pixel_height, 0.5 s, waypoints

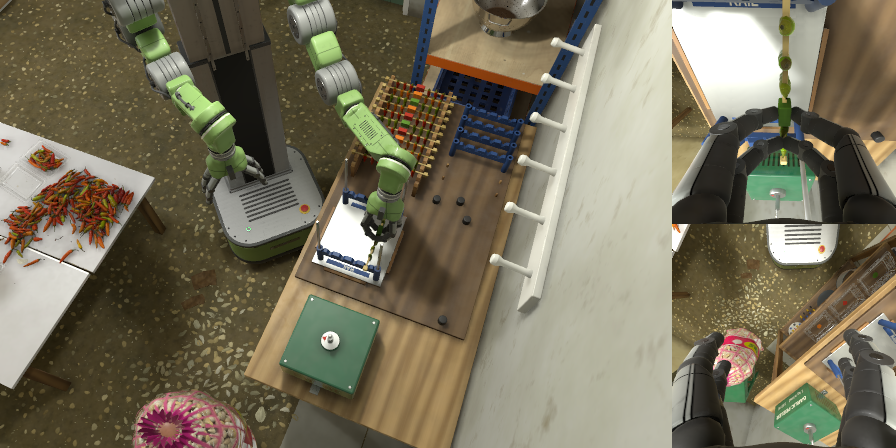R -267 1118 688, 0 100 0, 92 0 38, 126, tips 18 -74 147, 18 74 147, -18 74 147, -18 -74 147. L 108 1243 610, -11 96 -24, 93 1 -38, 8, tips 19 12 146, 18 -12 146, -18 -6 143, -18 5 143. Base. Camera 1373, -1 89 46, 100 1 0

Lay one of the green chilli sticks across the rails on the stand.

R234184255500500500500 L377238094498499499492t500486494i500518492m500511495r500490495 B500500500
